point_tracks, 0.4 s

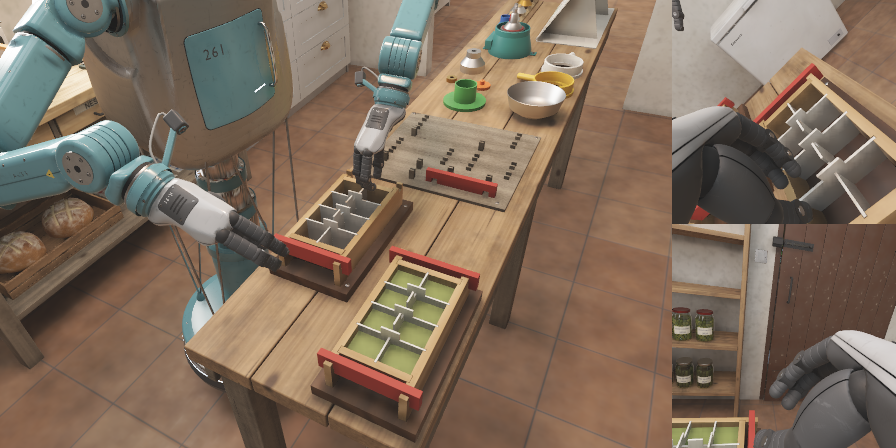R -84 30 635, 65 46 60, 52 30 -80, 30, tips 15 24 124, 24 70 125, 6 69 125. L 70 -88 985, 9 77 64, 47 -60 65, 22, tips 15 -28 125, 24 -65 125, 7 -65 125. Base. Camera 1479, -6 -77 -63
0: (185.0, 199.5, 0.563)
1: (257.9, 240.7, 0.655)
2: (275.1, 254.5, 0.614)
3: (0.015, 0.024, 0.124)
4: (0.024, 0.070, 0.125)
5: (0.006, 0.069, 0.125)
10: (368.6, 120.3, 0.908)
11: (376.3, 170.9, 0.998)
12: (366.9, 182.8, 0.971)
13: (0.015, -0.028, 0.125)
14: (0.024, -0.065, 0.125)
15: (0.007, -0.065, 0.125)
base: (0.000, 0.000, 0.000)

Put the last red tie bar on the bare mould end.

0: (185.3, 199.6, 0.563)
1: (258.1, 240.8, 0.655)
2: (275.2, 254.6, 0.614)
3: (0.015, 0.025, 0.124)
10: (409.5, 102.1, 0.930)
11: (412.7, 153.3, 1.020)
12: (404.4, 164.4, 0.992)
